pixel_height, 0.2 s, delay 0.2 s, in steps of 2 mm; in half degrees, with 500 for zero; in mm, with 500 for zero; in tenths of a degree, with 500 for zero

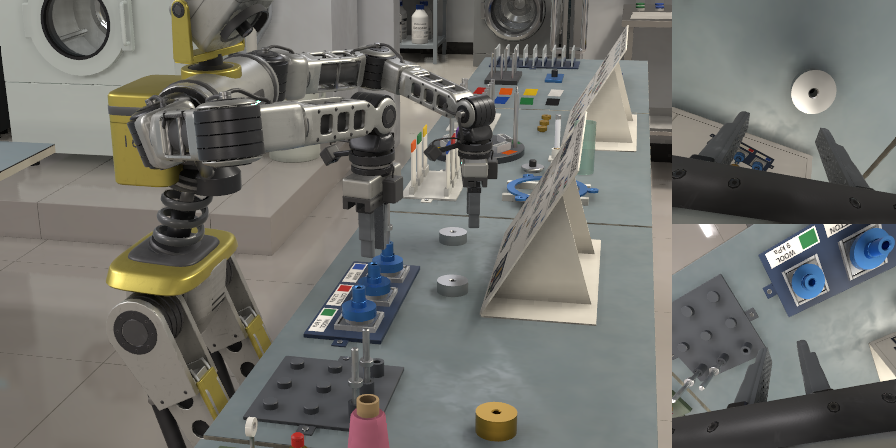R 45 574 1577, 1 100 1, 47 -1 88, 30. L 254 680 2034, 0 100 0, 7 0 100, 76. Base. Camera 1567, -1 32 95, 100 2 0

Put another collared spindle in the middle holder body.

R367271494499500500500 L472214444 B500500500
